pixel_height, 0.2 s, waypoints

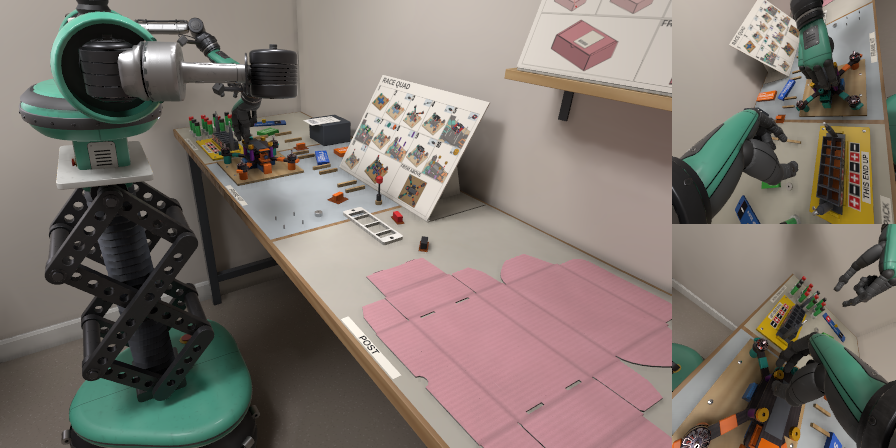R -281 399 1316, 1 100 0, -53 1 85, 21, tips 15 29 124, 24 65 125, 6 65 125, -10 40 66, -21 39 60. L -361 309 1522, 1 100 0, -92 1 39, 21, tips 15 -22 125, 16 -72 125, 6 -44 75, -10 -40 66, -21 -39 60. Base. Camera 494, 0 47 88, 100 1 0

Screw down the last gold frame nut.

R243137094500450500499t499500500i500499500m500500500r500500500l500500500 L228092185500500500499t500500500i500501500m499500501r500500500l500500500 B500500500
